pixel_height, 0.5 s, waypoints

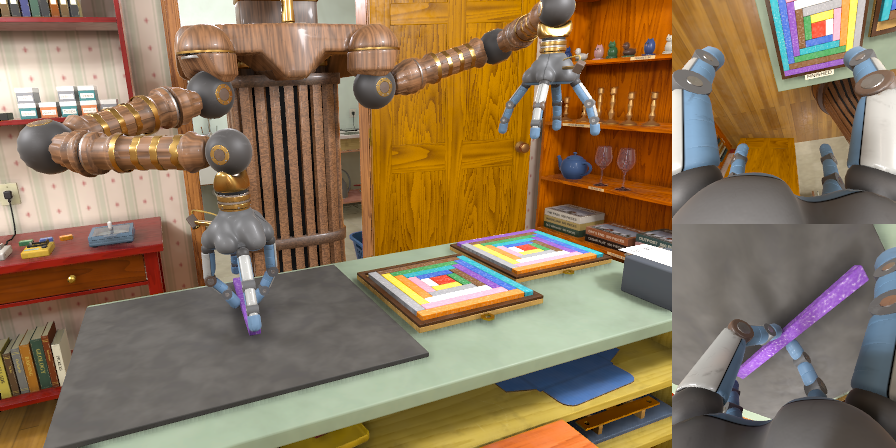R -194 382 849, 0 100 0, 95 0 31, 16, tips 0 -18 179, 136 0 165, 0 18 179, -136 0 165. L 532 121 1233, 0 100 0, -59 0 -81, 195, tips 0 110 179, 110 0 179, 0 -110 179, -110 0 179. Camera 418, -1 27 96, 100 4 0

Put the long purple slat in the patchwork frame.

R254277070500510500485t500503499i494500503m500495498r506500504 L546127298
